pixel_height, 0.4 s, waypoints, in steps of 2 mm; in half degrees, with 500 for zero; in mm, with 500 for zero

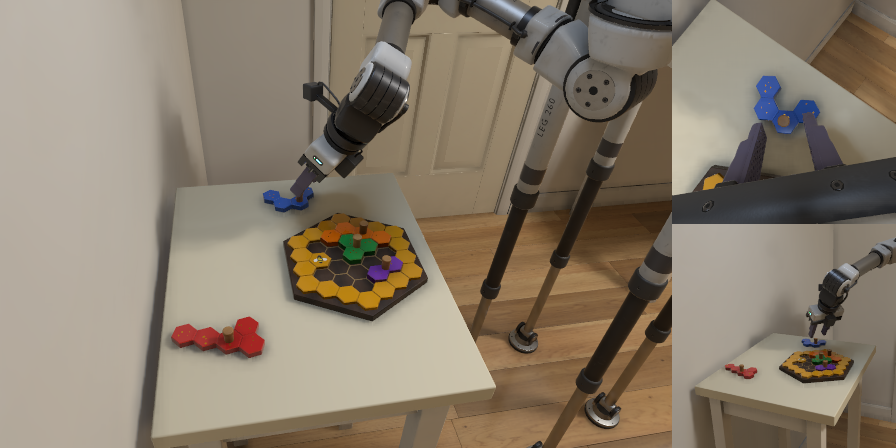R -30 485 702, -45 85 27, 50 -1 87, 40. Camera 1390, 3 63 77, 100 -4 0

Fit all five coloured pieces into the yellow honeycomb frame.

R298190441500500500484
